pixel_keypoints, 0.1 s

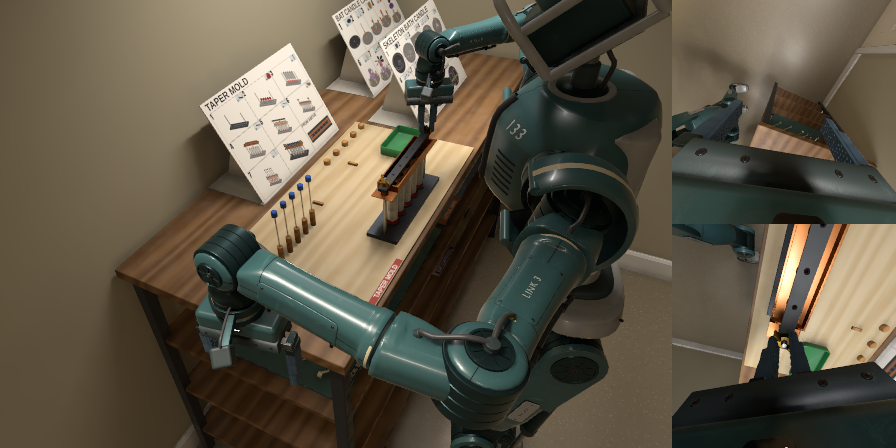R 228 -246 1363, 5 76 65, -100 5 1, 15. L -113 197 759, 6 76 64, -95 -16 27, 110. Base. Camera 1742, -5 -76 -65

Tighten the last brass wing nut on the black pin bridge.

R592288500594353500585354500 L405624500 B500500500
